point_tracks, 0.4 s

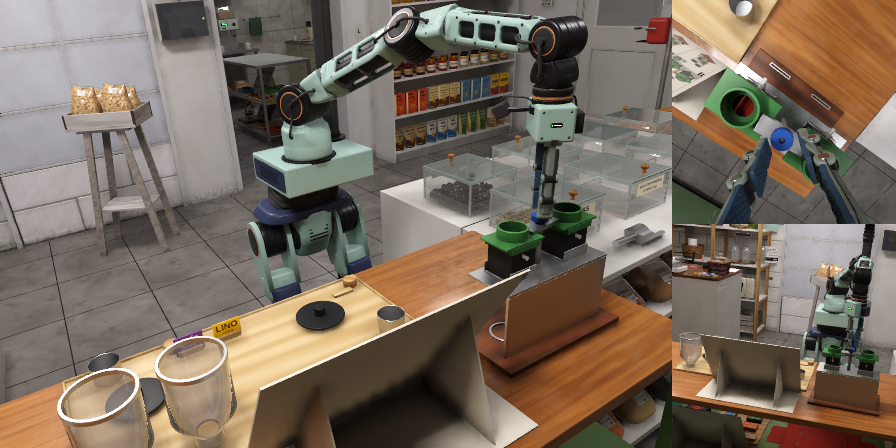R 374 -40 943, 7 91 40, 15 -41 90, 38. Base. Camera 647, -8 -91 -41
0: (547.4, 136.1, 0.894)
1: (544.7, 207.0, 0.917)
2: (538.1, 195.1, 0.969)
base: (0.000, 0.000, 0.000)

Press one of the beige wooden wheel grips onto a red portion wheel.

0: (517.1, 123.6, 0.881)
1: (521.0, 196.7, 0.900)
2: (507.6, 182.6, 0.963)
